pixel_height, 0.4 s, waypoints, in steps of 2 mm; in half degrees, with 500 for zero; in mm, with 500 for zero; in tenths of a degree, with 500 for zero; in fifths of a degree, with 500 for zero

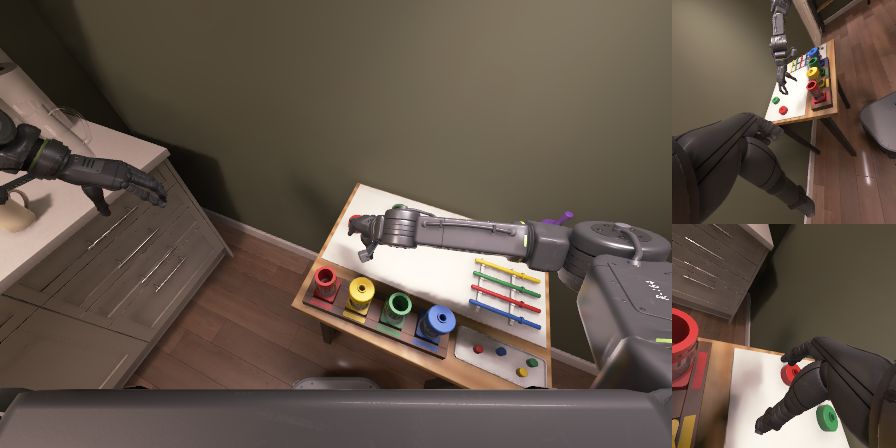R 65 585 347, 1 100 -1, -51 1 86, 76, tips 13 -6 104, 20 81 107, 6 85 105, -8 34 55, -18 33 50. L -390 390 312, -1 100 0, -97 -1 -26, 81, tips 13 10 103, 18 -89 104, 3 -90 105, -11 -90 102, -24 -88 86. Base. Head 0 55. Camera 1558, 0 82 57, 100 0 0

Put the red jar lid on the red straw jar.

R357215451501481501501t499499500i500503498m500501500r500500500l500500500 L133206584 B500500500
